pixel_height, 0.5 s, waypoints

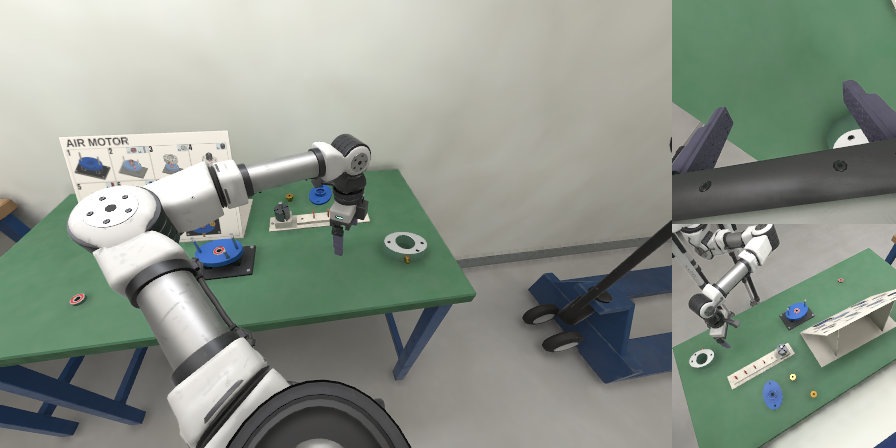R 28 449 436, 0 100 0, 37 0 93, 104. Camera 548, 0 69 73, 100 0 0

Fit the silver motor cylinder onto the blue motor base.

R408235069500463500500
